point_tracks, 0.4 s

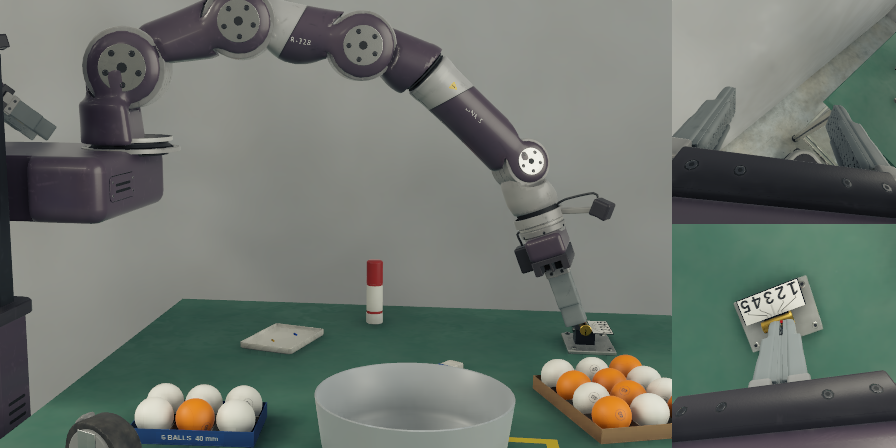R 330 127 1258, 34 94 3, -31 15 -94, 2. L -509 -161 1548, 69 54 48, 52 8 -85, 94. Base. Camera 365, 0 -99 -16
0: (543.9, 233.2, 1.253)
1: (573.4, 312.5, 1.268)
2: (572.4, 316.2, 1.247)
10: (-24.5, 85.6, 1.491)
11: (45.5, 128.7, 1.499)
12: (29.5, 128.9, 1.596)
base: (0.000, 0.000, 0.000)

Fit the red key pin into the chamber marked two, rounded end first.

0: (544.1, 234.3, 1.254)
1: (573.6, 313.3, 1.269)
2: (572.6, 317.5, 1.247)
10: (-24.8, 85.6, 1.490)
11: (45.3, 128.6, 1.499)
12: (29.4, 128.9, 1.596)
